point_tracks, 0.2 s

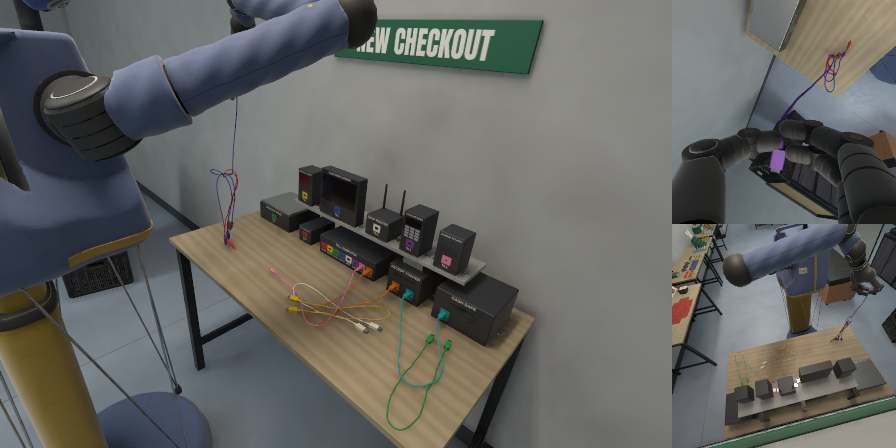R -384 -479 1299, -36 53 77, -36 68 -64, 0, tips 0 -14 158, 15 4 160, -15 12 160. Base. Camera 787, 6 -89 -45
0: (235.3, 64.1, 1.207)
1: (231.9, 91.4, 1.306)
2: (229.0, 93.8, 1.293)
3: (0.000, -0.014, 0.158)
4: (0.015, 0.004, 0.160)
5: (-0.015, 0.012, 0.160)
base: (0.000, 0.000, 0.000)

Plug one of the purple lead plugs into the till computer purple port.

0: (234.7, 52.9, 1.194)
1: (231.9, 81.4, 1.293)
2: (228.0, 83.2, 1.280)
3: (0.000, -0.009, 0.156)
4: (0.015, 0.001, 0.158)
5: (-0.015, 0.008, 0.158)
base: (0.000, 0.000, -0.001)
